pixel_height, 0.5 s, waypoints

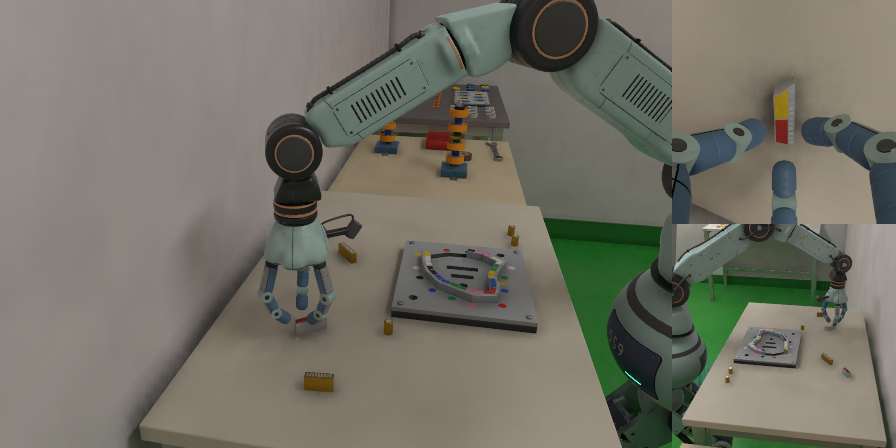R -54 444 694, 1 100 0, -7 0 -100, 29, tips 0 -22 146, 20 11 146, -19 11 146. Base. Camera 484, 0 40 92, 100 0 0

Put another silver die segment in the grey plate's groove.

R299319022500498500492t500503500i496498500m504498500 B500500500
